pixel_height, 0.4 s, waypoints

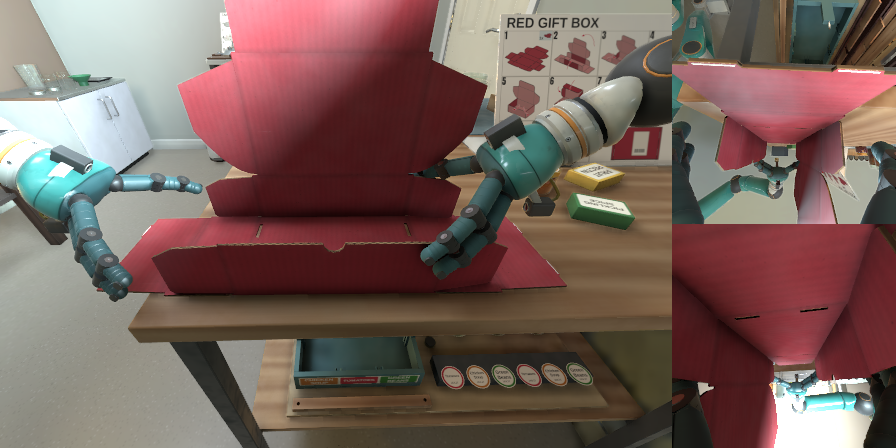R 103 192 278, -77 63 6, -9 -1 -100, 126, tips 0 -91 135, 12 90 136, -12 90 137. L -212 217 277, 81 59 1, -1 -1 100, 126, tips 0 96 130, 12 -97 132, -12 -98 132. Base. Head -4 37. Camera 255, 0 60 80, 100 0 0

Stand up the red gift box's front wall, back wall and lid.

R417213061500500500500t500502501i500497502m500500500 L178231030500500498500t500502498i500498499m500499499 B500500500
